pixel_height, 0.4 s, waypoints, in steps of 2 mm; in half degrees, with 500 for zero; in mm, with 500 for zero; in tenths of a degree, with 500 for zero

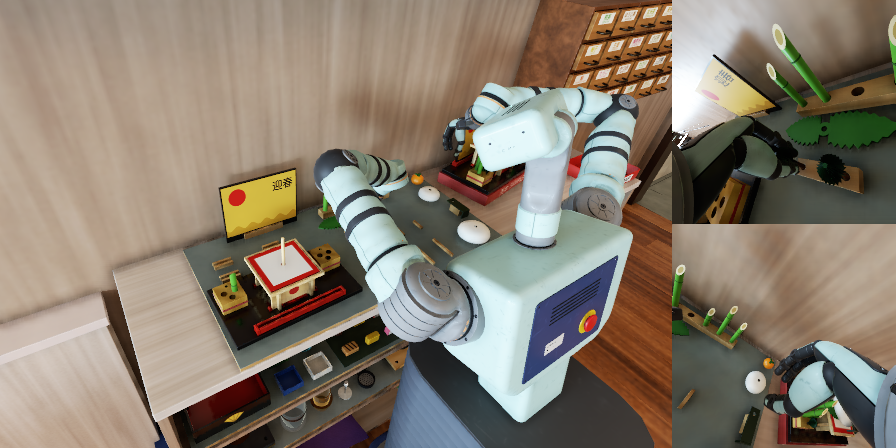R 352 528 1022, 0 100 0, -29 0 96, 26, tips 13 20 104, 20 58 105, 5 59 105. L 79 723 934, 0 100 0, 98 0 -17, 1, tips 12 -31 106, 21 -48 107, 5 -43 105. Base. Camera 1584, 3 62 78, 100 -5 0

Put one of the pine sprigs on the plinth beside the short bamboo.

R451149528500500500499t500500500i500499501m500500500 L350214440500500500499t502490497i498507498m500503498
